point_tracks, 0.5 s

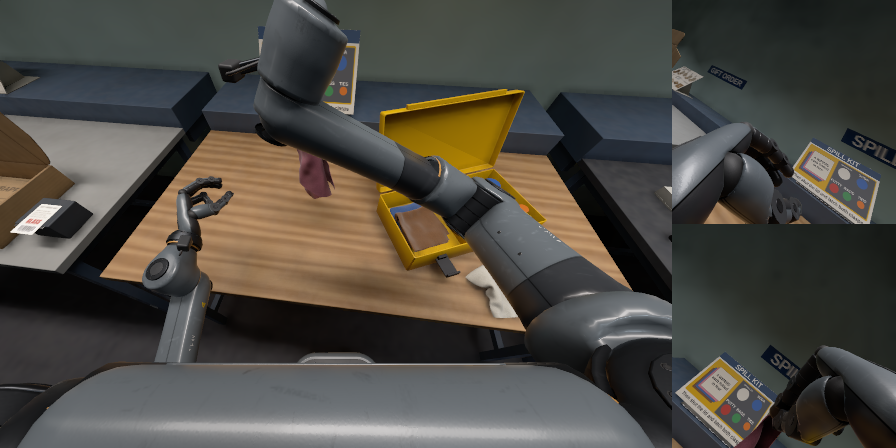R -60 -299 401, -3 -12 99, -4 -99 -12, 0, tips 14 39 124, 23 45 123, 6 48 125, -14 43 56. L -284 -85 556, 58 -55 61, 72 69 -6, 23, tips 17 -27 124, 25 -67 125, 6 -66 124, -13 -40 67. Base. Head 0 55. Camera 655, 0 -57 -82
0: (290.3, -3.0, 0.282)
1: (301.7, 62.1, 0.402)
2: (301.0, 50.0, 0.400)
3: (0.014, 0.039, 0.124)
4: (0.023, 0.045, 0.123)
5: (0.006, 0.048, 0.125)
6: (-0.014, 0.043, 0.056)
10: (171.2, 214.2, 0.483)
11: (226.6, 194.8, 0.554)
12: (214.6, 182.9, 0.557)
13: (0.017, -0.027, 0.124)
14: (0.025, -0.067, 0.125)
15: (0.006, -0.066, 0.124)
16: (-0.013, -0.040, 0.067)
base: (0.000, 0.000, 0.000)
head: (0.001, 0.961)

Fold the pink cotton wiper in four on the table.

0: (281.9, -0.8, 0.285)
1: (295.5, 63.3, 0.405)
2: (294.8, 51.3, 0.402)
3: (0.019, 0.058, 0.117)
4: (0.023, 0.040, 0.121)
5: (0.006, 0.040, 0.120)
6: (-0.013, 0.042, 0.057)
10: (171.3, 214.7, 0.483)
11: (226.4, 194.8, 0.554)
12: (214.3, 183.0, 0.556)
14: (0.026, -0.067, 0.124)
15: (0.006, -0.067, 0.124)
16: (-0.013, -0.040, 0.066)
